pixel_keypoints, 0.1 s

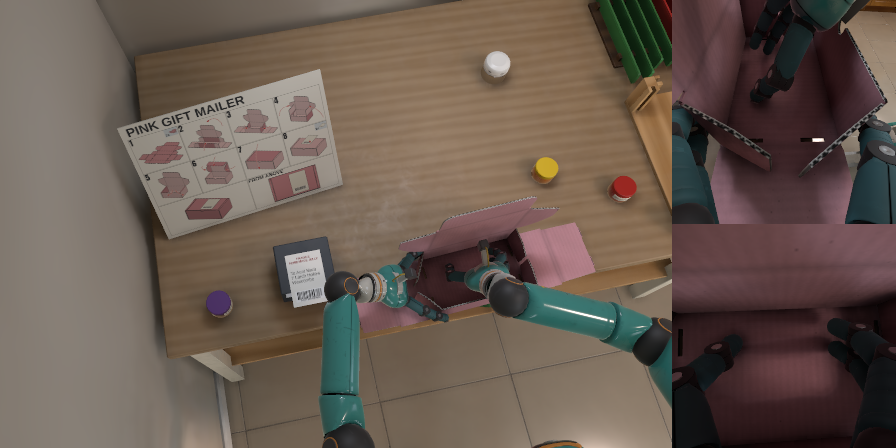R 300 85 1377, -8 -22 97, 97 -25 3, 79, tips 0 -48 145, 12 47 147, -12 50 146. L 211 128 1339, 84 0 54, 20 93 -32, 126, tips 0 77 145, 12 -80 143, -12 -77 146. Base. Camera 2146, 0 -34 -94

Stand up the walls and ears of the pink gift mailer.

R649581509611567508655549508t500499500i500500500m500497501 L552590500603633501587541499t500497501i500502502m500503501 B500500500
